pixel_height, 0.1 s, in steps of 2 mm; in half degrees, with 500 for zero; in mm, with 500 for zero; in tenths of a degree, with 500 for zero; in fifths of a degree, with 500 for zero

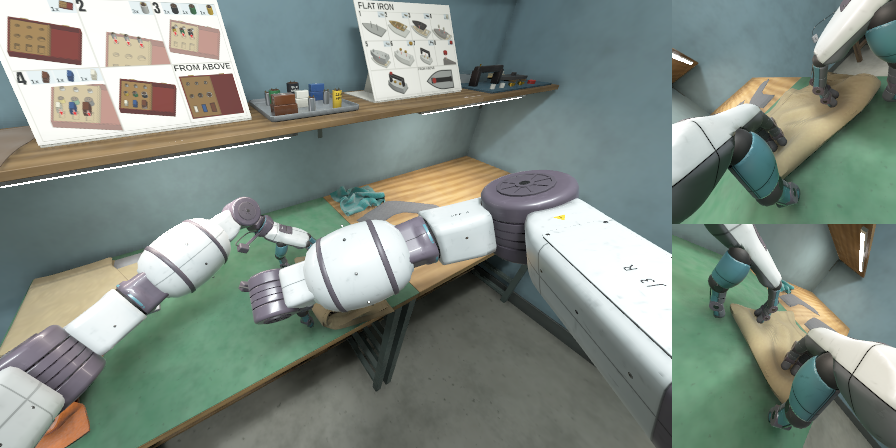R -45 597 412, 12 99 5, 55 -11 83, 68, tips 21 14 154, 30 102 154, 6 103 154. L -112 596 578, 13 99 6, -98 14 -17, 69, tips 21 -13 153, 30 -102 155, 6 -103 154. Base. Head 0 37. Camera 1403, 0 60 80, 100 0 0

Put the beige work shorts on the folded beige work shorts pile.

R319307401501500499491t500504500i500495501m500495500 L301262403500500500491t500496501i500504500m500504500 B500500500
